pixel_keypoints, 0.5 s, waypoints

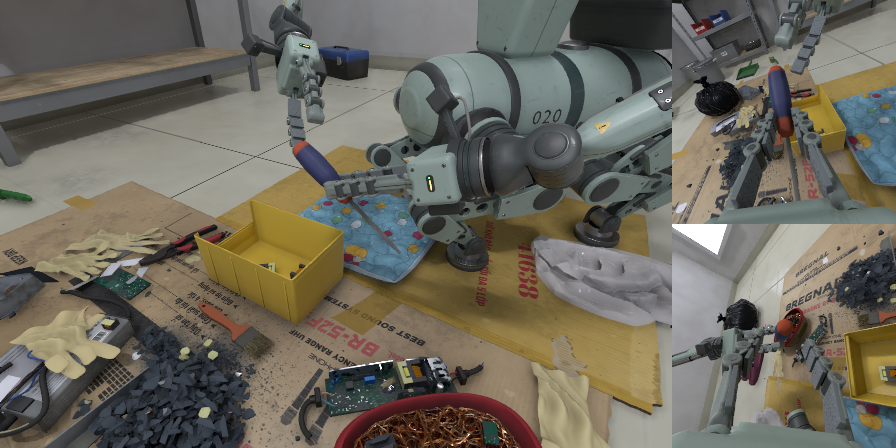R -44 -142 526, 16 88 -46, -38 48 79, 60. L 13 -53 483, -81 4 59, 53 -38 75, 23. Camera 530, -3 -83 -55

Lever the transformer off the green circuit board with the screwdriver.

R466314465485374457467427461 L591425501512437483504444519
